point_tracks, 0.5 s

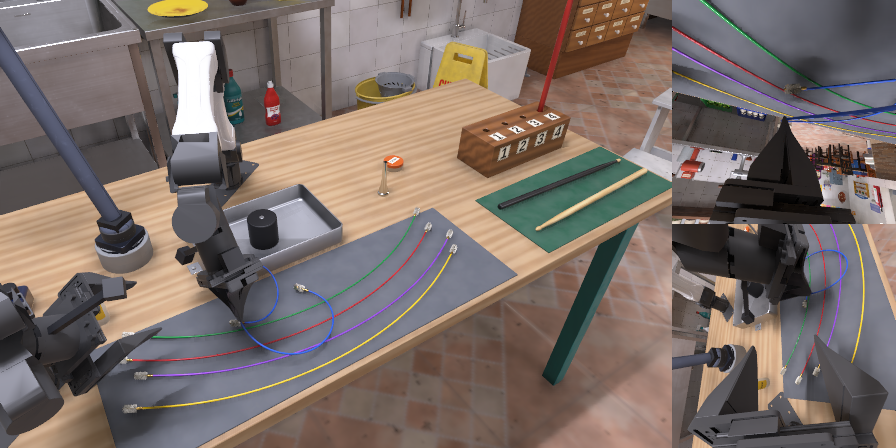R -271 116 705, 42 3 91, 56 78 -29, 75. L -157 146 816, 36 92 15, 78 -39 50, 0. Camera 695, 0 -77 -63
0: (60.8, 318.9, 0.596)
1: (124.6, 279.3, 0.719)
2: (155.3, 335.9, 0.691)
10: (207.1, 245.7, 0.798)
11: (242.3, 311.1, 0.821)
12: (231.4, 317.0, 0.811)

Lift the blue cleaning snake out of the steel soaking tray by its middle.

10: (208.3, 272.2, 0.820)
11: (242.2, 334.8, 0.846)
12: (231.7, 340.9, 0.836)
